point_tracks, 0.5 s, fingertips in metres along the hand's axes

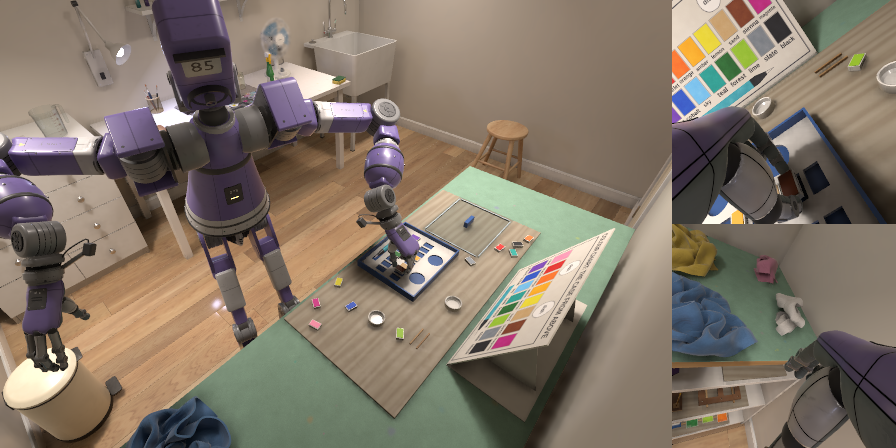R -555 243 765, 3 76 65, 10 65 -76, 96, tips 15 -12 123, 21 106 124, 4 106 125, -13 107 122. L 194 129 1090, 3 76 65, -72 -44 54, 14, tips 15 -27 124, 15 -68 125, 6 -44 65, -10 -41 58. Base. Camera 854, -3 -76 -65
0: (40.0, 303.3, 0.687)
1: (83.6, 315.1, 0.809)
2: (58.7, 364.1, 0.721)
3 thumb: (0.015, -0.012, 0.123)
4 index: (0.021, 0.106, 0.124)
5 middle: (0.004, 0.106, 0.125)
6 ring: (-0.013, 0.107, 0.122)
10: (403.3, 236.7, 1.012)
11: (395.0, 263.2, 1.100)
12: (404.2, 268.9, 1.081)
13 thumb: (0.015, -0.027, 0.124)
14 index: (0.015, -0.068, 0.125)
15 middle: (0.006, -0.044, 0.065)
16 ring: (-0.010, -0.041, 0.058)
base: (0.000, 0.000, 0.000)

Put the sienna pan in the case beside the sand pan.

0: (40.0, 303.2, 0.687)
1: (83.6, 315.1, 0.809)
2: (58.7, 364.0, 0.721)
10: (402.8, 239.0, 1.016)
11: (396.3, 266.4, 1.099)
12: (401.9, 269.7, 1.089)
13 thumb: (0.016, -0.033, 0.123)
14 index: (0.016, -0.062, 0.124)
15 middle: (0.006, -0.044, 0.064)
